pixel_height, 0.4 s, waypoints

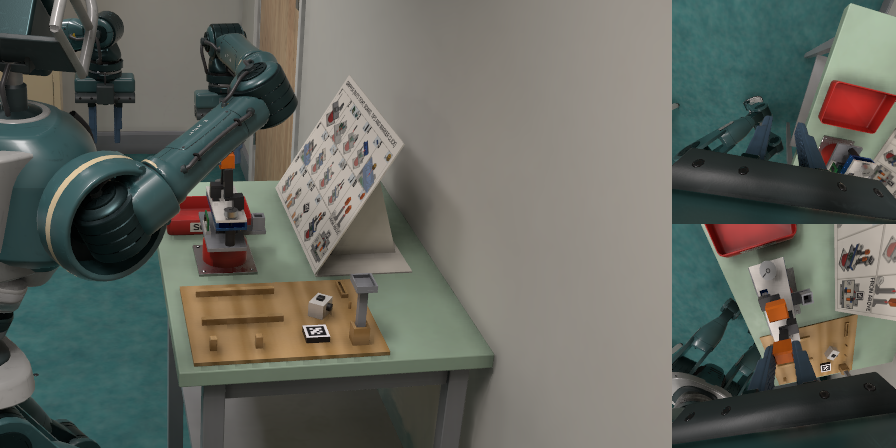R -149 715 1837, 6 99 -15, 98 -3 21, 23. L -396 743 1978, 0 100 -1, 98 0 21, 32. Base. Camera 930, 3 41 91, 100 -7 0

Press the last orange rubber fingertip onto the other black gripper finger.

R227163200499500500477 L105135187 B500500500
